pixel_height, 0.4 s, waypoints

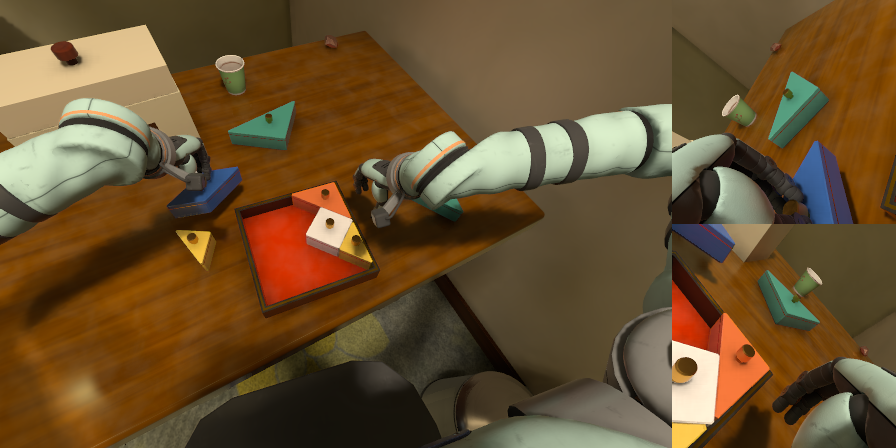R 85 442 312, 0 100 1, -47 -1 88, 40, tips 13 13 105, 18 65 106, 3 66 105. L -208 419 325, 0 100 0, -7 0 -100, 9, tips 13 -27 105, 18 -49 106, 3 -48 105. Base. Head -16 49. Camera 524, 5 86 50, 100 -6 0

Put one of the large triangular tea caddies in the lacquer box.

R424172081499469500501t500500500i499501500m500500500 L249182119500551500491t501491497i499506498m500504498 B500500500 E501499
